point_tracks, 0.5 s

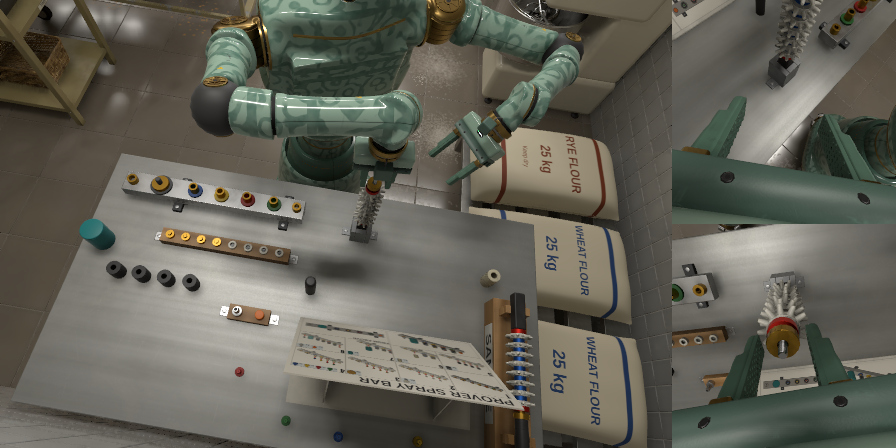R 83 -89 871, -7 41 91, 100 8 4, 41. L 244 -132 950, -69 54 48, -40 -84 36, 70. Base. Camera 1029, 6 -41 -91
0: (384.7, 147.1, 0.762)
1: (360.0, 179.1, 0.870)
2: (389.2, 181.6, 0.872)
10: (488.2, 131.2, 0.892)
11: (432.7, 149.8, 0.966)
12: (452.4, 181.0, 0.934)
base: (0.000, 0.000, 0.000)

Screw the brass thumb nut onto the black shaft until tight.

0: (385.0, 146.9, 0.762)
1: (369.8, 179.4, 0.871)
2: (379.9, 180.8, 0.871)
10: (488.1, 131.2, 0.892)
11: (432.7, 149.8, 0.966)
12: (452.3, 181.1, 0.934)
